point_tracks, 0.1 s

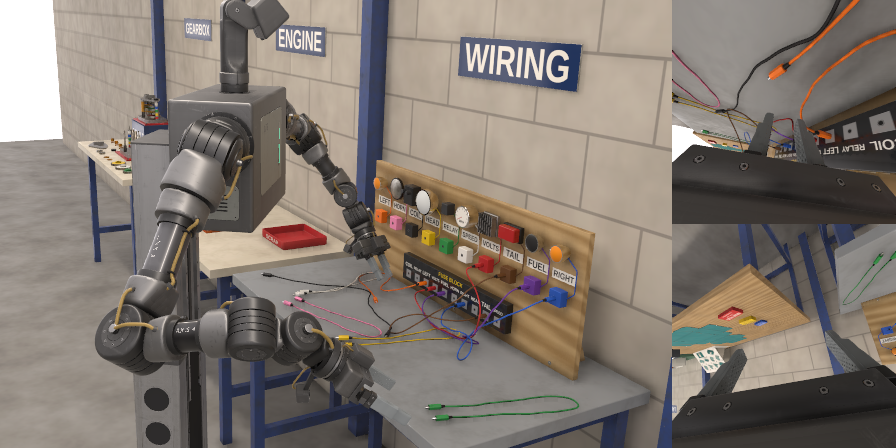R 99 297 1281, 80 53 27, -14 -27 95, 110. L 148 157 2322, 40 88 -26, 76 -16 63, 30. Base. Camera 865, 3 -96 -27
0: (336.8, 363.9, 1.249)
1: (402.0, 417.6, 1.219)
2: (385.5, 380.0, 1.343)
10: (367.1, 239.4, 2.353)
11: (388.7, 272.3, 2.338)
12: (377.1, 275.6, 2.307)
base: (0.000, 0.000, 0.000)

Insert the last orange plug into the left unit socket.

0: (337.0, 364.1, 1.248)
1: (402.1, 417.9, 1.219)
2: (385.7, 380.2, 1.343)
10: (368.6, 241.0, 2.368)
11: (387.5, 274.9, 2.341)
12: (374.1, 277.4, 2.317)
